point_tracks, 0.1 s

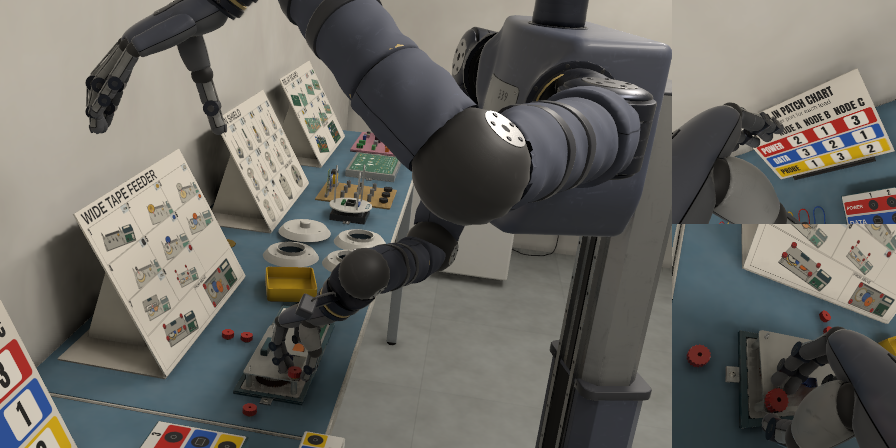R -64 228 1236, -7 94 34, -77 -27 58, 26, tips 15 26 124, 23 67 125, 6 68 125, -10 40 66, -22 39 59. L -182 -107 815, -7 94 35, 99 3 12, 96, tips 15 12 123, 21 -106 124, 4 -106 125, -13 -107 122, -28 -104 102. Base. Camera 699, 7 -93 -35
0: (299.0, 298.7, 1.195)
1: (305.5, 373.1, 1.223)
2: (284.0, 362.0, 1.250)
3: (0.015, 0.026, 0.124)
4: (0.023, 0.067, 0.125)
5: (0.006, 0.068, 0.125)
6: (-0.010, 0.040, 0.066)
7: (-0.022, 0.039, 0.059)
10: (159.2, 0.2, 0.774)
11: (216.3, 122.2, 0.822)
12: (102.5, 117.0, 0.808)
13: (0.015, 0.012, 0.123)
14: (0.021, -0.106, 0.124)
15: (0.004, -0.106, 0.125)
16: (-0.013, -0.107, 0.122)
17: (-0.028, -0.104, 0.102)
base: (0.000, 0.000, 0.000)

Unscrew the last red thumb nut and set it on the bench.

0: (299.1, 299.3, 1.194)
1: (304.2, 372.8, 1.224)
2: (285.8, 363.5, 1.246)
3: (0.015, 0.030, 0.124)
4: (0.023, 0.063, 0.125)
5: (0.006, 0.064, 0.125)
7: (-0.022, 0.040, 0.059)
10: (159.6, 0.4, 0.773)
11: (216.4, 122.6, 0.822)
12: (102.5, 117.1, 0.807)
